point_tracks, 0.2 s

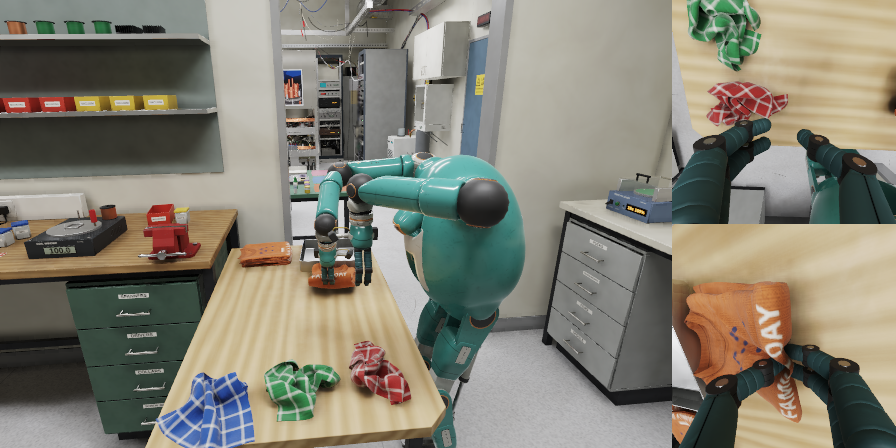R -22 191 1337, 5 80 59, -9 60 -80, 0, tips 0 -6 142, 12 8 144, -12 9 145. L 65 136 995, 2 95 32, -9 -32 94, 28, tips 0 23 146, 12 -22 147, -12 -22 147. Base. Camera 668, -2 -95 -32
0: (326.9, 251.7, 1.266)
1: (329.2, 275.7, 1.345)
2: (328.5, 279.8, 1.329)
3: (0.000, -0.006, 0.142)
4: (0.012, 0.008, 0.144)
5: (-0.012, 0.009, 0.145)
10: (360.0, 232.0, 0.956)
11: (358.4, 271.1, 1.018)
12: (361.2, 279.4, 0.973)
13: (0.000, 0.023, 0.146)
14: (0.012, -0.022, 0.147)
15: (-0.012, -0.022, 0.147)
base: (0.000, 0.000, 0.000)

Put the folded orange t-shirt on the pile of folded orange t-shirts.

0: (326.6, 245.6, 1.261)
1: (329.0, 270.1, 1.341)
2: (328.3, 274.1, 1.325)
3: (0.000, 0.016, 0.128)
4: (0.012, -0.011, 0.135)
5: (-0.012, -0.011, 0.135)
10: (360.0, 232.0, 0.956)
11: (358.4, 271.1, 1.018)
12: (361.3, 279.5, 0.973)
